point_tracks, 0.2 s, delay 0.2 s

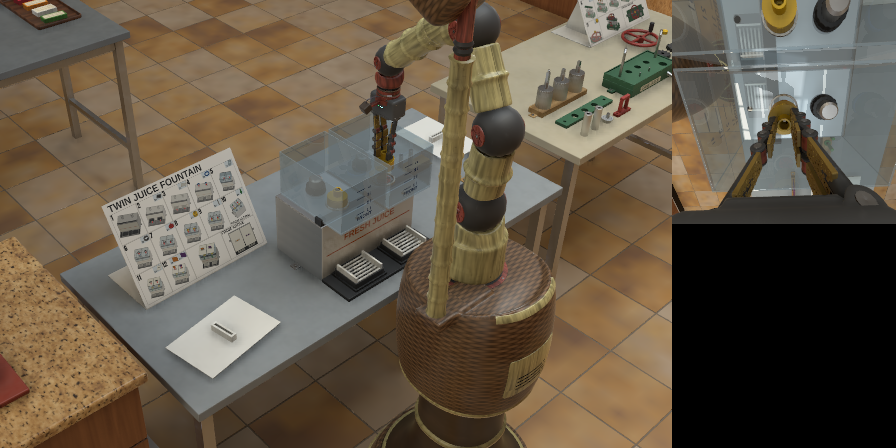R 136 -202 2435, -2 79 61, -67 -46 58, 21. Base. Camera 1616, 1 -79 -61
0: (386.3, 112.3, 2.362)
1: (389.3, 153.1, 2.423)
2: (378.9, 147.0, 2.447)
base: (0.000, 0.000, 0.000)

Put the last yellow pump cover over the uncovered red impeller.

0: (386.2, 115.9, 2.367)
1: (388.0, 155.7, 2.431)
2: (380.1, 151.1, 2.449)
